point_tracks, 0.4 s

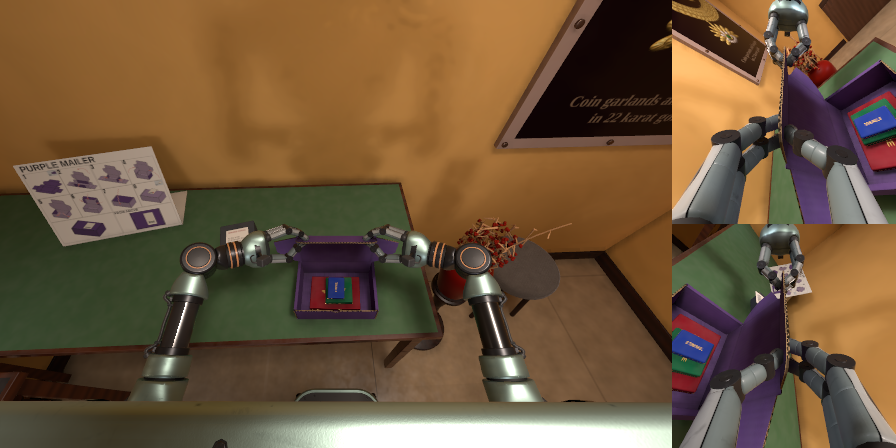R 89 43 660, -87 -17 47, 0 -94 -33, 0, tips 0 -7 144, 12 8 147, -12 6 146. L -89 43 660, 87 -16 47, 0 94 33, 0, tips 0 7 144, 12 -9 146, -12 -6 146. Base. Head 0 53. Camera 817, 0 -60 -80
0: (416.8, 249.7, 0.603)
1: (369.2, 243.2, 0.663)
2: (369.6, 236.0, 0.657)
3: (0.000, -0.007, 0.144)
4: (0.012, 0.008, 0.147)
5: (-0.012, 0.006, 0.146)
10: (253.0, 249.6, 0.604)
11: (300.6, 243.3, 0.663)
12: (300.2, 236.1, 0.657)
13: (0.000, 0.007, 0.144)
14: (0.012, -0.009, 0.146)
15: (-0.012, -0.006, 0.146)
base: (0.000, 0.000, 0.000)
head: (0.001, 0.924)

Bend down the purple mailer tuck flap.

0: (413.9, 263.8, 0.629)
1: (368.8, 248.4, 0.680)
2: (369.5, 243.2, 0.666)
3: (0.000, 0.015, 0.131)
4: (0.012, -0.013, 0.136)
5: (-0.012, -0.012, 0.137)
10: (255.7, 263.6, 0.629)
11: (301.0, 248.2, 0.679)
12: (300.3, 243.0, 0.665)
13: (0.000, -0.016, 0.130)
14: (0.012, 0.013, 0.135)
15: (-0.012, 0.011, 0.138)
